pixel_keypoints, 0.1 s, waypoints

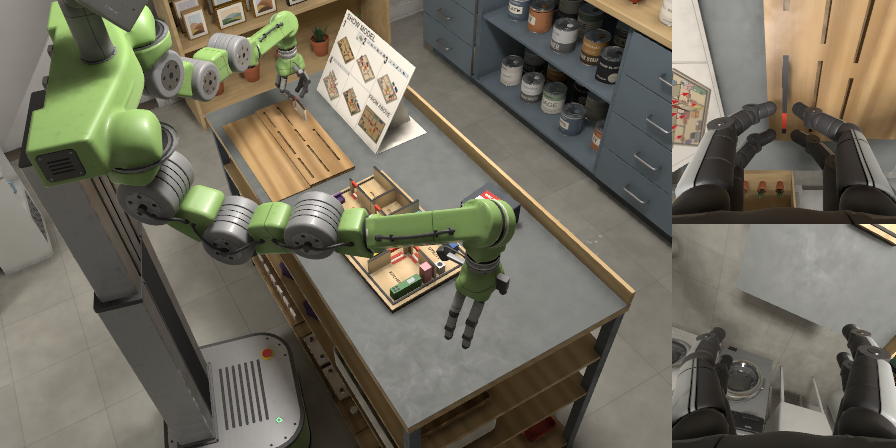R 273 168 1252, 10 68 73, 60 -63 50, 126, tips 18 -74 147, 18 74 147, -18 74 147, -18 -74 147. L -139 -440 2167, 10 68 72, -89 39 -25, 17, tips 18 16 146, 18 -16 146, -18 -17 147, -18 16 146. Base. Camera 1353, -10 -68 -73

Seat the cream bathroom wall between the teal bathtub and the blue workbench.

R643571500620669499656591500 L453258500454306500462302499t500500500i500500500m500500500r500501500 B500499500
